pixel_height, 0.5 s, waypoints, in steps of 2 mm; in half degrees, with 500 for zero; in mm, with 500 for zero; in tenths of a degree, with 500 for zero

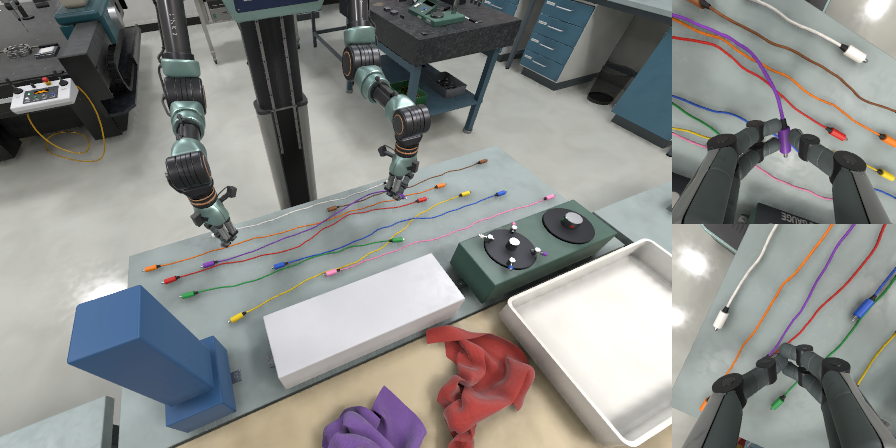R -315 628 489, 0 100 0, 86 0 -51, 0, tips 0 -5 144, 12 3 146, -12 4 146. L 168 632 657, 0 100 0, 70 0 71, 6, tips 0 13 145, 12 -11 146, -12 -10 146. Base. Camera 1571, -2 76 65, 100 3 0

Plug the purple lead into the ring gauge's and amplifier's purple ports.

R216240471500525500523t500482501i500519501m500517501 L398191469500500500494t500483492i500514494m500514494 B500500500
